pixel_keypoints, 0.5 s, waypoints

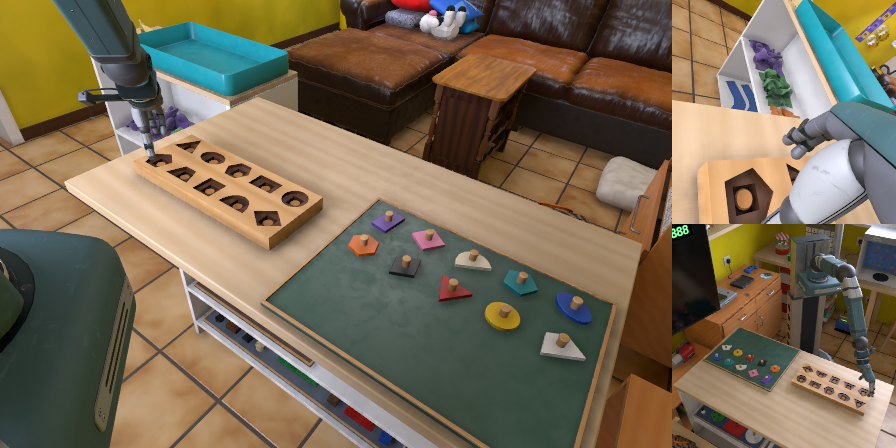R -395 -183 930, -4 77 64, -17 -64 75, 96, tips 16 -10 124, 22 104 125, 5 98 126. Base. Camera 559, 5 -77 -64

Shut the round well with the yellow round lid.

R314300491325396500331364484t500514501i502488501m501495500 B501500500
